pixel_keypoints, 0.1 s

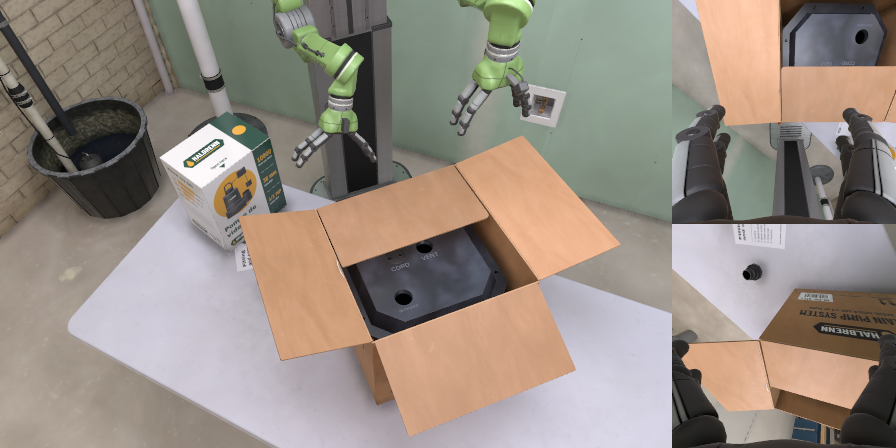R -4 -156 1322, -9 86 51, 93 -11 35, 126, tips 18 -101 127, 18 102 129, -18 102 129, -18 -102 129. L 328 -231 1092, 9 62 78, -95 29 -12, 126, tips 18 74 147, 18 -74 147, -18 -74 147, -18 74 147. Camera 1387, -9 -62 -78

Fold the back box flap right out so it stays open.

R508361539478428536527422536t500499499i500500499m500500499r500500499 L661265500621351500683324500
